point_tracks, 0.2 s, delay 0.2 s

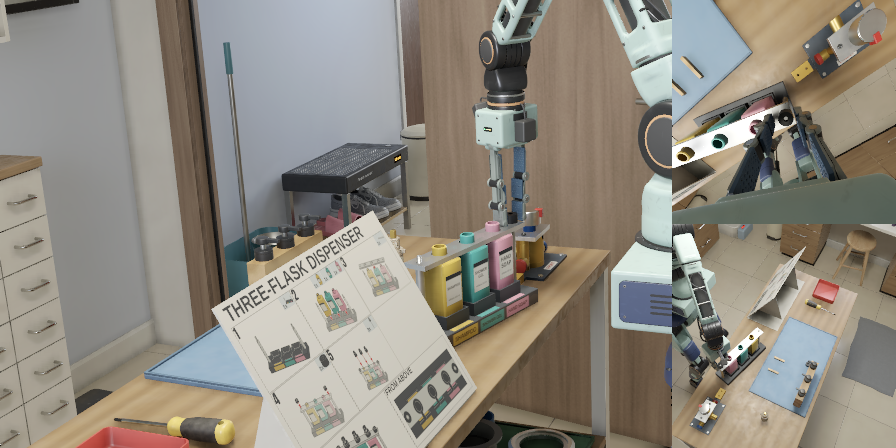R 300 -23 1938, 7 96 28, 76 -23 61, 36. Base. Camera 694, -8 -96 -27
0: (506.4, 141.8, 1.905)
1: (497.7, 213.4, 1.921)
2: (519.1, 206.1, 1.955)
base: (0.000, 0.000, 0.000)

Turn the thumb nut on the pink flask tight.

0: (506.6, 141.7, 1.905)
1: (512.5, 213.8, 1.912)
2: (505.2, 205.4, 1.965)
